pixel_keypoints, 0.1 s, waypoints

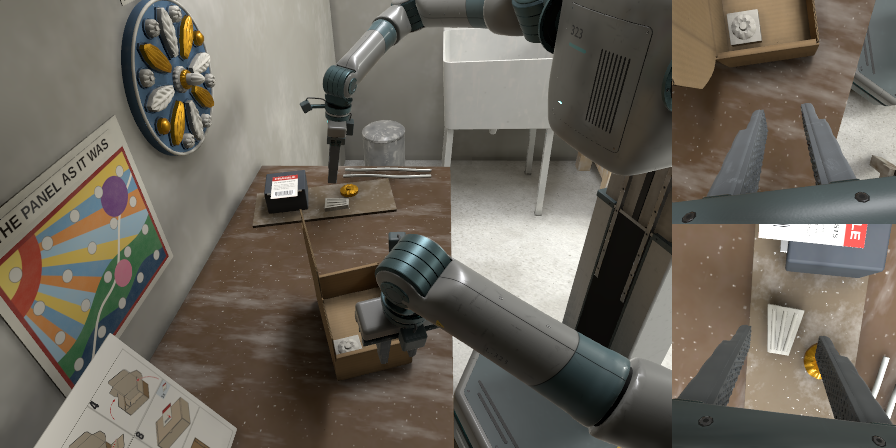R -10 -147 1334, -8 79 60, 0 -60 80, 66. L 98 204 763, 3 57 82, 97 -21 11, 36. Base. Camera 820, -10 -79 -61

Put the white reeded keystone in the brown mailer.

R499362504495432504496408504 L566643500 B500500500
